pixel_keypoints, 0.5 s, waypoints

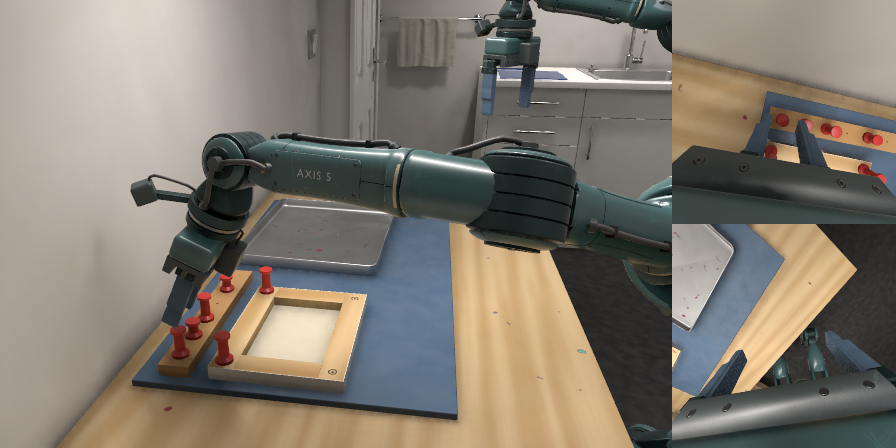R 320 -224 1099, 0 93 37, 75 -24 61, 110. L -193 102 726, -41 82 39, 16 -36 92, 34. Base. Camera 457, 0 -93 -36

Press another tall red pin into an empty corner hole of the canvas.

R675221500 L369515508347615508329648509 B500500500
